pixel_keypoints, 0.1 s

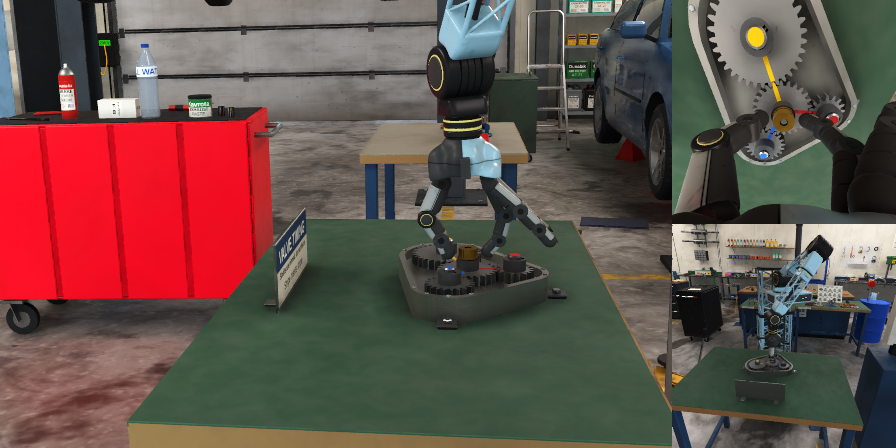R 211 34 1369, 8 97 24, 99 -5 -13, 40, tips 0 -33 176, 30 124 157, 0 31 178, -30 124 157. Camera 446, -3 -97 -24

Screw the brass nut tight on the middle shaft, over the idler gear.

R629420497612534490650525508t500500500i500501499m500501500r500500500
